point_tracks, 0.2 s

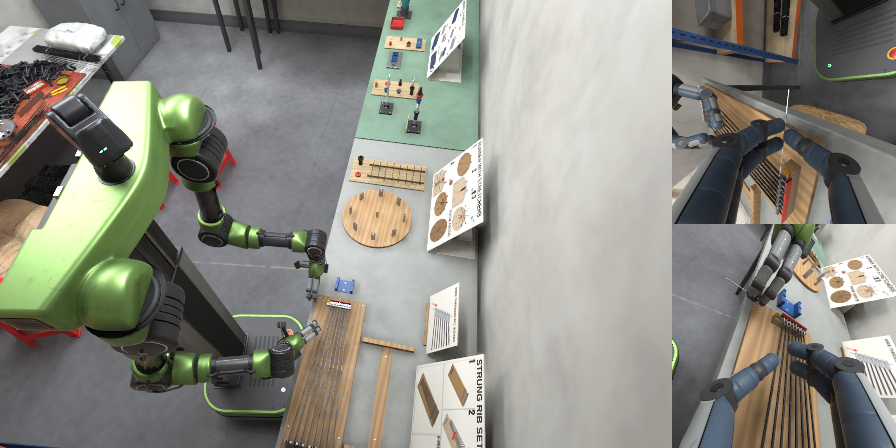R -82 356 1315, 55 -30 78, 68 -38 -63, 10, tips 0 -14 145, 12 13 146, -12 13 147. L -85 271 1422, -13 97 19, 17 -17 97, 0, tips 0 8 145, 12 -7 146, -12 -7 146. Base. Camera 2178, -3 -55 -83
0: (289.1, 345.0, 1.221)
1: (308.6, 326.7, 1.324)
2: (314.1, 324.9, 1.306)
3: (0.000, -0.014, 0.145)
4: (0.012, 0.013, 0.146)
5: (-0.012, 0.013, 0.147)
10: (316.0, 264.9, 1.399)
11: (312.9, 294.5, 1.432)
12: (311.7, 296.4, 1.413)
13: (0.000, 0.008, 0.145)
14: (0.012, -0.007, 0.146)
15: (-0.012, -0.007, 0.146)
base: (0.000, 0.000, 0.000)

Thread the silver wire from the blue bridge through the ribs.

3: (0.000, -0.014, 0.146)
5: (-0.012, 0.013, 0.146)
10: (316.2, 265.1, 1.401)
11: (313.0, 294.6, 1.433)
12: (311.8, 296.5, 1.414)
13: (0.000, 0.007, 0.145)
14: (0.012, -0.006, 0.146)
15: (-0.012, -0.006, 0.146)
